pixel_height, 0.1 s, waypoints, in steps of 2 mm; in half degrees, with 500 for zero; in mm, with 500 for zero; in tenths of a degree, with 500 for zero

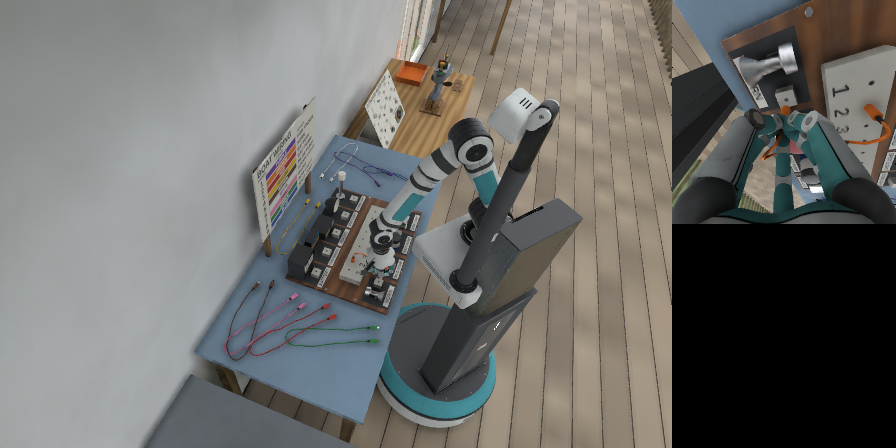R 221 1292 889, 11 99 3, 6 -4 100, 2, tips 0 -8 145, 6 -1 143, 3 7 144, -7 8 146, -9 -6 146. Base. Camera 2196, 3 76 65, 100 -4 0

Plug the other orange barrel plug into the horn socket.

R379271451500500500518t500519486i475507478m485476477r520475474l529513474
